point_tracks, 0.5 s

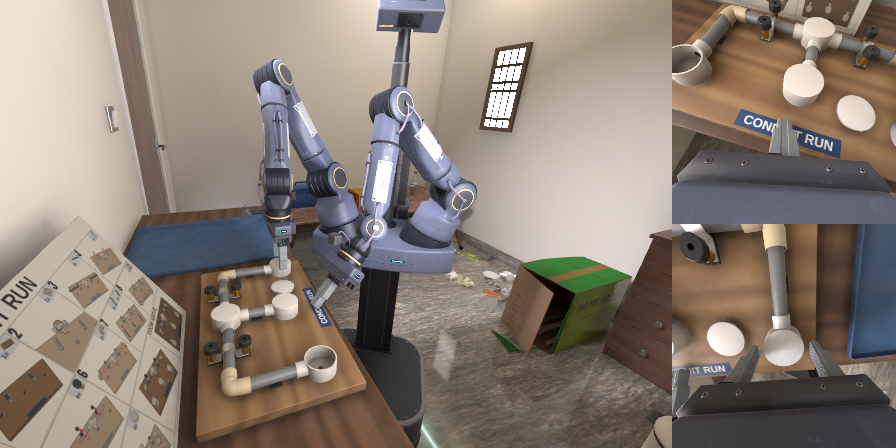R -161 99 869, -4 93 36, -37 -35 86, 73. L -46 188 730, -60 79 -11, -57 -33 75, 0. Base. Camera 478, 4 -93 -36
0: (277.7, 218.3, 0.825)
1: (282.3, 265.0, 0.829)
2: (275.7, 250.5, 0.908)
10: (345.7, 260.8, 0.743)
11: (314.0, 298.8, 0.738)
12: (318.3, 303.1, 0.723)
base: (0.000, 0.000, 0.000)

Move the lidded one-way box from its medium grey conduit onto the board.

0: (277.8, 227.1, 0.834)
1: (282.5, 273.2, 0.837)
2: (275.9, 258.2, 0.917)
10: (347.0, 266.5, 0.750)
11: (317.8, 305.4, 0.748)
12: (322.2, 309.7, 0.733)
